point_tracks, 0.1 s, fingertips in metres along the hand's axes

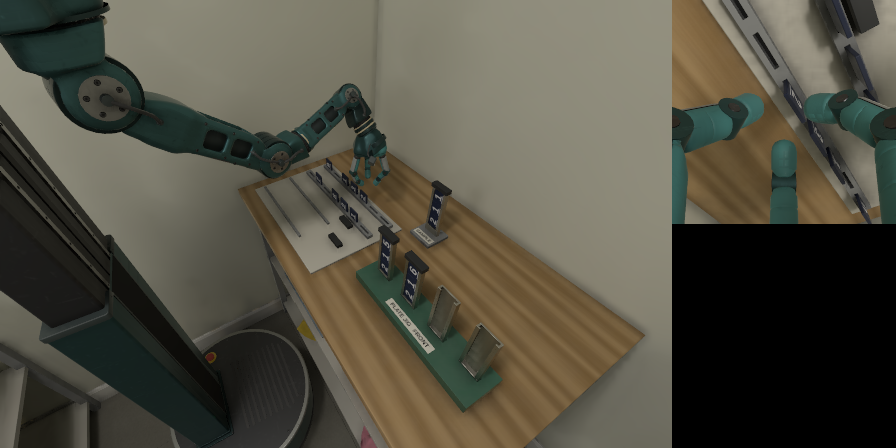R 99 -137 967, 4 73 69, -86 -32 39, 32, tips 0 -24 152, 21 12 152, -21 12 153. Base. Camera 1551, -5 -72 -69
0: (368.6, 142.4, 0.884)
1: (375.2, 180.1, 0.957)
2: (359.8, 175.6, 0.977)
3 thumb: (0.000, -0.024, 0.152)
4 index: (0.021, 0.012, 0.152)
5 middle: (-0.021, 0.012, 0.153)
base: (0.000, 0.000, 0.000)

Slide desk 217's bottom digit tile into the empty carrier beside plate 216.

0: (365.4, 146.0, 0.921)
1: (372.1, 182.0, 0.994)
2: (357.3, 177.6, 1.014)
3 thumb: (0.000, -0.025, 0.152)
5 middle: (-0.021, 0.013, 0.153)
